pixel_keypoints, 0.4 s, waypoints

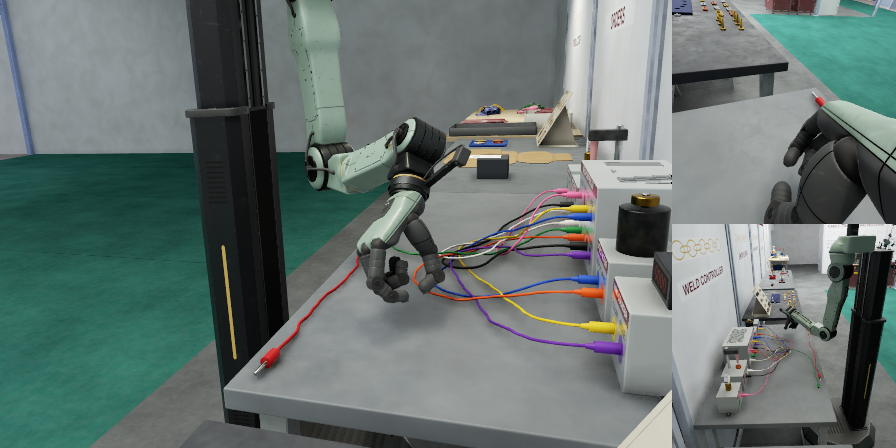R 116 110 809, 34 93 -11, -86 25 -45, 11, tips 22 35 129, 23 78 130, 8 53 89, -14 49 80. Base. Camera 364, -5 -97 -25

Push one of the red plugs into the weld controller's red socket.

R467509503485627480461631497t500501500i500500500m500500500r500500500 B500500500
